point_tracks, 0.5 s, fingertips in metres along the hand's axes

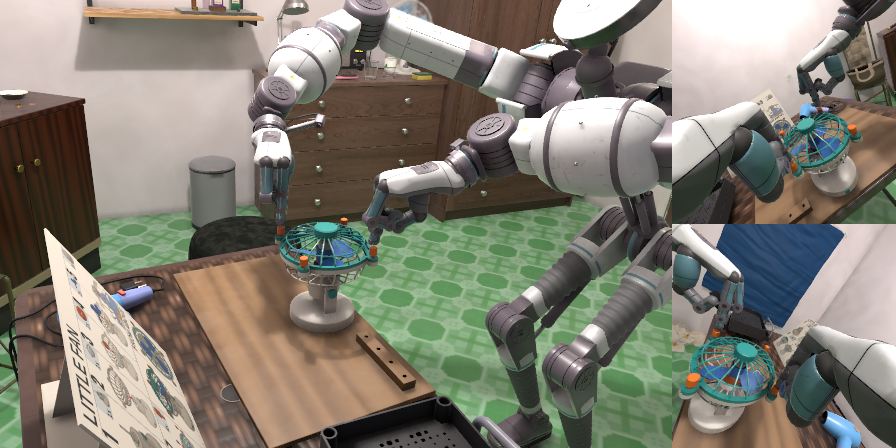R -108 -17 1060, 1 100 7, -1 7 -100, 0, tips 29 54 100, 26 60 154, 8 54 93. L 74 23 990, -39 86 33, 87 24 43, 0, tips 31 -54 102, 26 -61 154, 8 -54 93. Base. Camera 1338, 5 -91 -40
0: (276.0, 148.8, 1.052)
1: (277.7, 213.5, 1.070)
2: (276.5, 214.0, 1.050)
3 thumb: (0.029, 0.054, 0.100)
4 index: (0.026, 0.060, 0.154)
5 middle: (0.008, 0.054, 0.093)
10: (407.7, 175.1, 0.951)
11: (382.5, 237.6, 0.994)
12: (372.8, 235.0, 0.986)
13 thumb: (0.031, -0.054, 0.102)
14 index: (0.026, -0.061, 0.154)
15 middle: (0.008, -0.054, 0.093)
base: (0.000, 0.000, 0.000)

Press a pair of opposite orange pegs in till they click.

0: (275.8, 157.5, 1.058)
1: (277.5, 221.6, 1.076)
2: (276.4, 222.3, 1.056)
3 thumb: (0.029, 0.055, 0.100)
4 index: (0.026, 0.060, 0.153)
10: (406.5, 184.7, 0.958)
11: (381.6, 246.4, 1.001)
12: (372.0, 243.9, 0.993)
13 thumb: (0.030, -0.055, 0.100)
14 index: (0.026, -0.059, 0.154)
15 middle: (0.008, -0.054, 0.094)
